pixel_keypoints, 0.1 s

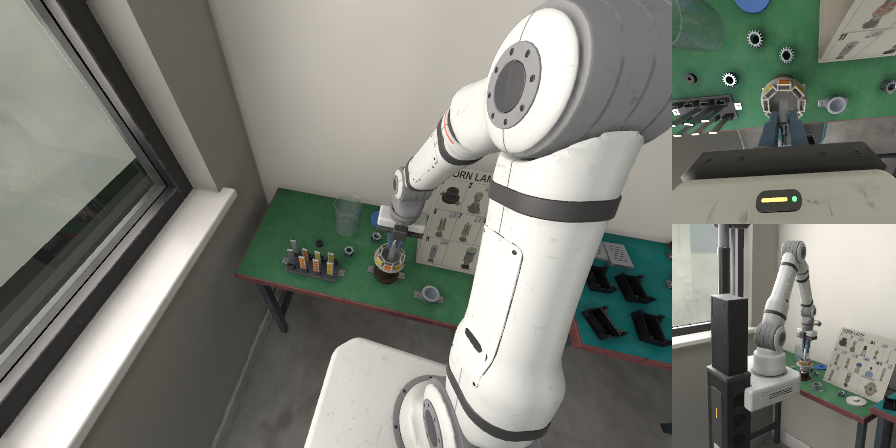R 158 53 749, 0 61 79, 97 20 -15, 15. Base. Camera 1547, 0 -60 -80

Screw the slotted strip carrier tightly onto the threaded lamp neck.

R566487498554525501560532497 B500500500
